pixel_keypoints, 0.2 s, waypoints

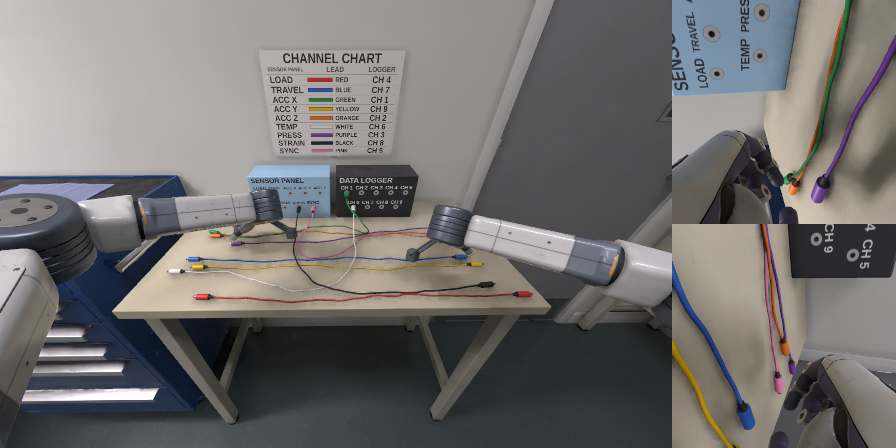R 351 60 609, 74 54 40, -4 -55 83, 12, tips 18 28 107, 18 66 108, 6 43 74, -10 40 66, -21 40 59. L -306 30 658, -74 61 30, 12 55 -82, 11, tips 18 -29 107, 17 -66 108, 7 -44 74, -10 -40 66, -22 -39 59. Base. Head 0 34. Camera 433, 0 -83 -55

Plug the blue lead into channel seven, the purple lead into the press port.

R600513540627554529620540539t500499500i500500500m500500500r500500499l501500499 L424492534398533533401523532t500500500m500500500l500501500 B500501500 E501501
